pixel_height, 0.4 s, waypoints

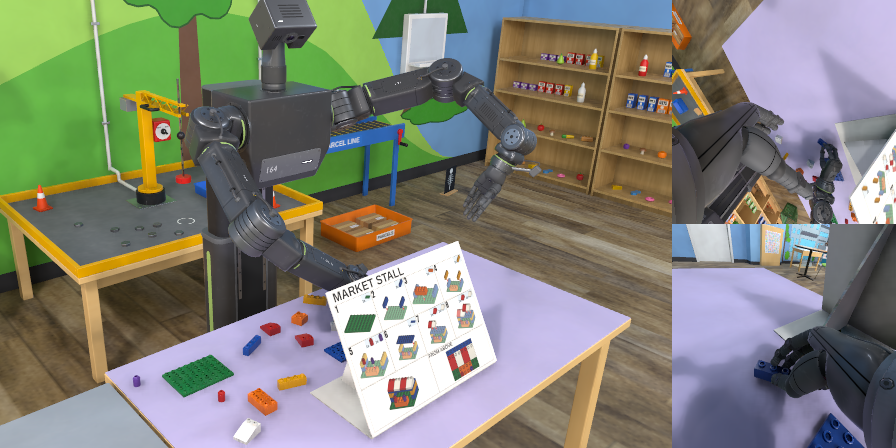R 176 844 1421, 17 86 47, 94 0 -33, 8, tips 13 29 103, 24 48 104, 6 51 105, -8 34 50, -16 29 51. L 378 565 1523, -57 60 -56, -1 -69 -73, 81, tips 13 10 103, 18 -89 104, 3 -90 105, -11 -90 102, -24 -88 86. Base. Camera 865, 1 37 93, 100 -3 0

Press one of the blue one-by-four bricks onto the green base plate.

R393319033500500500493t504533482i492484493m498481489r500500499l501500500 Li500500500m500500500
